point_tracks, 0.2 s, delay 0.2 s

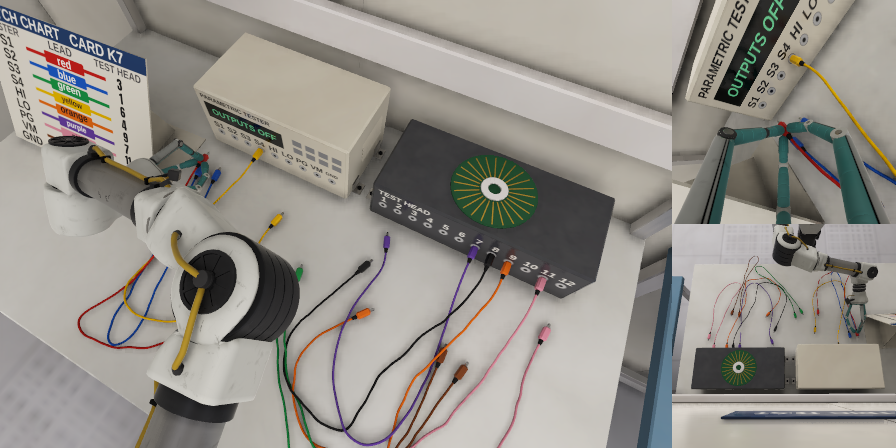R -298 -137 818, 30 -38 88, -22 86 45, 7, tips 0 -6 197, 10 5 199, -11 5 199. Base. Camera 724, 0 -45 -89
0: (159.2, 175.2, 0.713)
1: (198.4, 154.4, 0.812)
2: (197.7, 166.0, 0.824)
3: (0.000, -0.006, 0.197)
4: (0.010, 0.005, 0.199)
5: (-0.011, 0.005, 0.199)
base: (0.000, 0.000, 0.000)

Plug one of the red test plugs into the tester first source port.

0: (169.8, 159.5, 0.728)
1: (207.4, 142.0, 0.827)
2: (206.8, 150.6, 0.837)
3: (0.000, -0.001, 0.196)
4: (-0.007, -0.001, 0.192)
5: (0.006, -0.001, 0.192)
